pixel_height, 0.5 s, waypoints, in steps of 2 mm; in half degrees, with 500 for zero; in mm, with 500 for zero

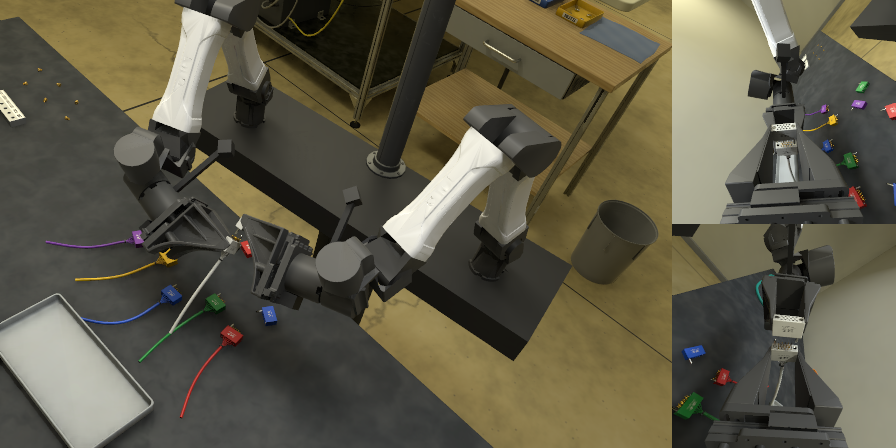R -32 670 598, 65 16 -74, -40 -75 -52, 31. L 1 638 618, -87 17 46, 42 75 52, 31. Camera 1659, 14 70 70, 98 -19 0

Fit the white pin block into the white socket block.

R230241496500500499495 L252222510500500500495
